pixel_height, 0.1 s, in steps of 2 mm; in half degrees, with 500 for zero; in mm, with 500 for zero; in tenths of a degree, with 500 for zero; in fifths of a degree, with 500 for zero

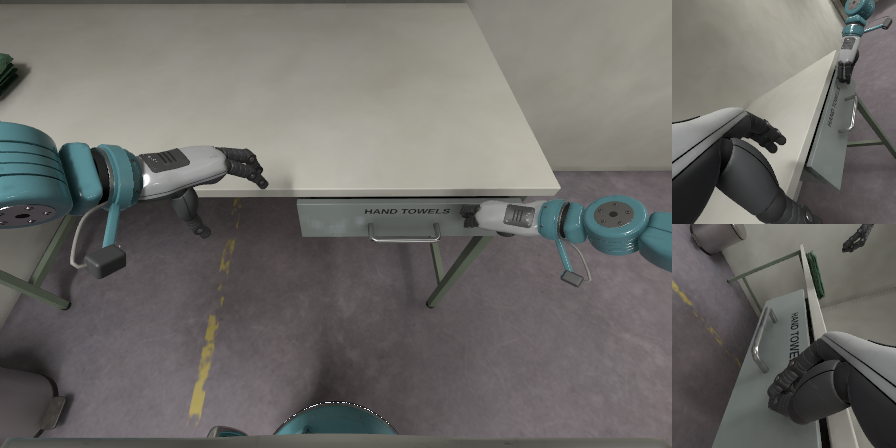R 272 523 342, -9 86 51, -96 -21 19, 0, tips 14 41 123, 22 51 125, 4 49 124. L -148 357 263, 17 97 17, -70 24 -68, 90, tips 15 6 124, 21 -99 125, 4 -99 125. Base. Head 0 57. Camera 1255, 0 84 54, 100 0 0

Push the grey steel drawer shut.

R470218366500500500500t501503499i499497499m500500501 L231204449t501499500i500501500m500500500 B500500500
